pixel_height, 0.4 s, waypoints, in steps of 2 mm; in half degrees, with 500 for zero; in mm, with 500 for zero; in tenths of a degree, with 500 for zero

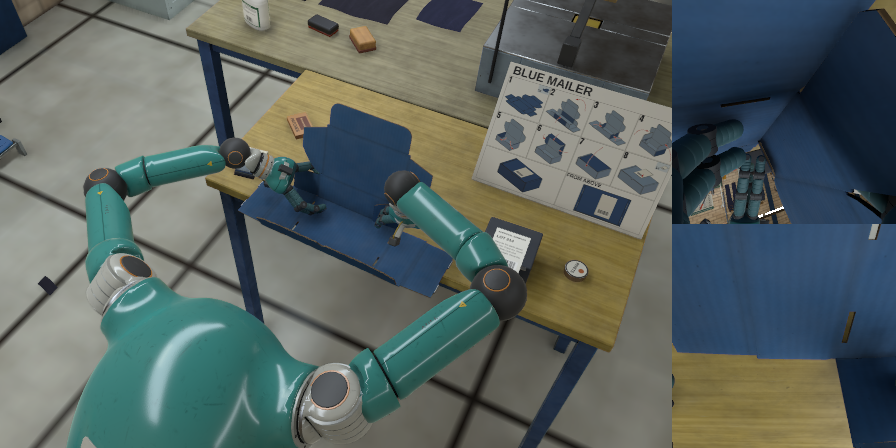R 168 1141 928, 20 94 28, -88 5 47, 126, tips 0 -88 137, 12 88 138, -12 88 138. L -46 1140 1054, 85 52 -7, 26 -30 92, 60, tips 0 39 146, 12 -38 147, -12 -37 146. Base. Camera 1976, -1 77 64, 100 1 0

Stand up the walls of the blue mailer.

R417236418500501500500i500500501m500502499 L322196413501500501501t500498500i500494501m500500500 B500500500
